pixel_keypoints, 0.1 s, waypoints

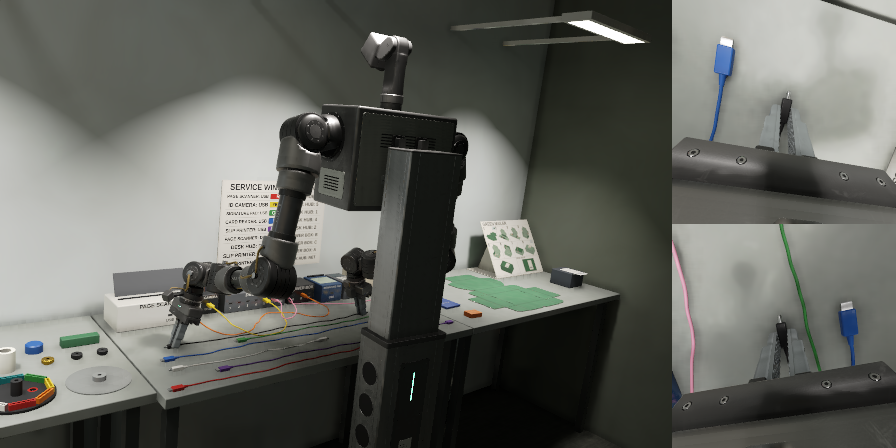R 94 320 2063, 15 92 35, 61 20 -76, 11. L -465 342 1618, -33 94 -3, -62 -19 76, 11. Base. Camera 1436, 10 -98 -17

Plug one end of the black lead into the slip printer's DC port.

R520585500523626498526629502 L353616500338673497340677502 B500500499
